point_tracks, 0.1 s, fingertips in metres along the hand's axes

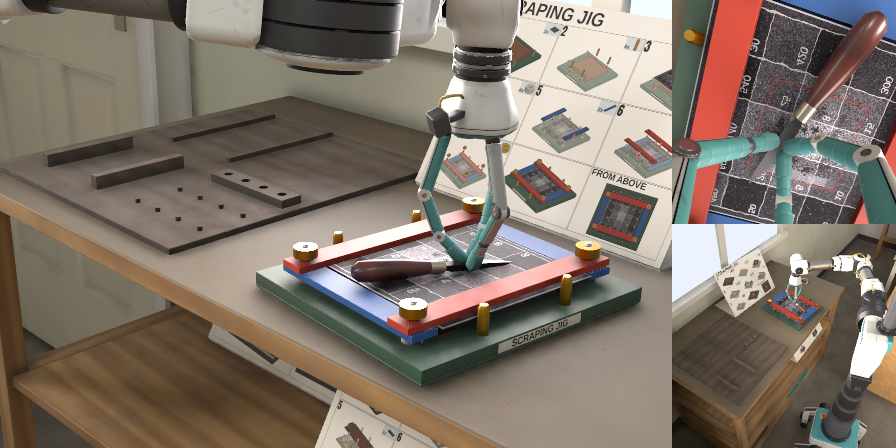R 144 36 1178, -3 94 35, -40 -33 85, 4, tips 0 -11 199, 2 4 198, -7 4 198. Base. Camera 508, 0 -93 -36
0: (474.1, 151.5, 1.136)
1: (471.6, 259.8, 1.168)
2: (460.8, 252.1, 1.188)
3 thumb: (0.000, -0.011, 0.199)
4 index: (0.002, 0.004, 0.198)
5 middle: (-0.007, 0.004, 0.198)
base: (0.000, 0.000, 0.000)

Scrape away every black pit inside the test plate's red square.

0: (441.5, 141.5, 1.176)
1: (442.4, 245.8, 1.210)
2: (428.6, 241.3, 1.223)
3 thumb: (0.000, -0.006, 0.198)
4 index: (-0.003, -0.001, 0.196)
5 middle: (-0.002, 0.002, 0.197)
